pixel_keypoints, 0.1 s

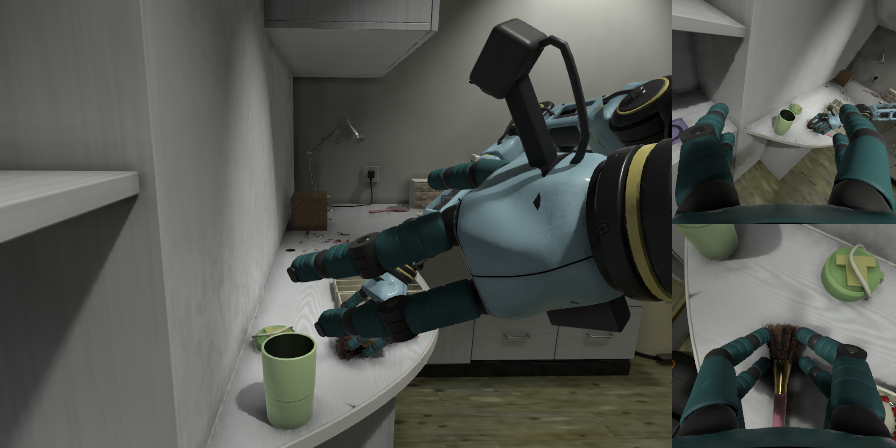R 34 208 758, -55 83 -8, -49 -25 84, 25, tips 19 -20 132, 19 21 131, -19 25 131, -19 -23 130. L 40 12 279, -56 9 82, 72 -44 54, 112, tips 19 66 131, 19 -66 131, -19 -66 131, -19 66 131. Camera 399, 1 -97 -22

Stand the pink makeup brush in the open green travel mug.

R554587497523679500511663494t500500499i500499499m500496500r500502500 L754505488618465493489607491
